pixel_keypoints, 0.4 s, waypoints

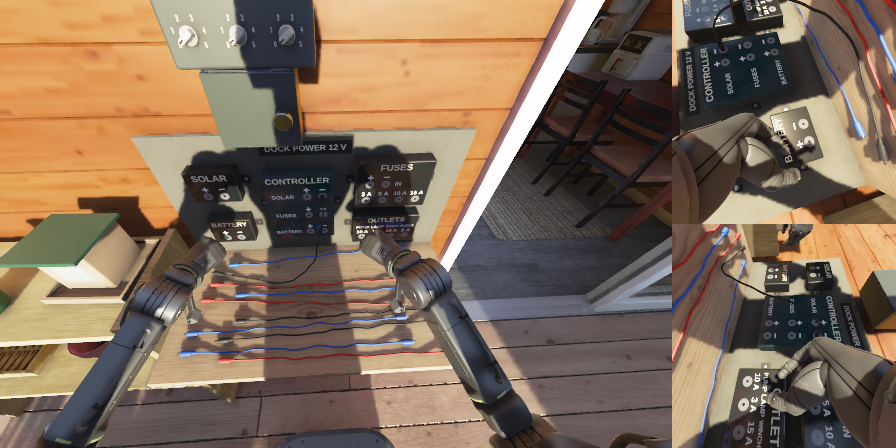R 97 54 622, 17 -7 98, -86 -49 11, 11, tips 13 22 105, 13 56 106, 5 36 63, -8 33 55, -18 33 50. L -321 69 619, -55 -12 83, -73 56 -40, 11, tips 13 -22 105, 13 -56 105, 5 -36 63, -8 -34 55, -17 -33 50. Base. Camera 654, 0 -70 -71

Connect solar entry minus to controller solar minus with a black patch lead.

R563555635566566602556552612t500500500i500500500m500500500r500500499l500500500 L394555656373565611384550622i500500500m500500501l500500500 B500500500
